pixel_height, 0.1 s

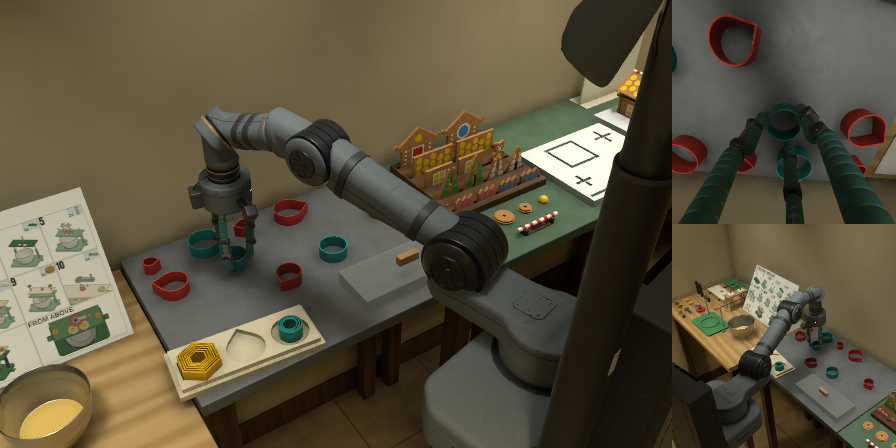R -234 906 1091, -2 100 1, -16 0 -99, 52. Base. Camera 944, -1 61 80, 100 2 0

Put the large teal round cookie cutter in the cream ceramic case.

R232245062500500500497 B500500500
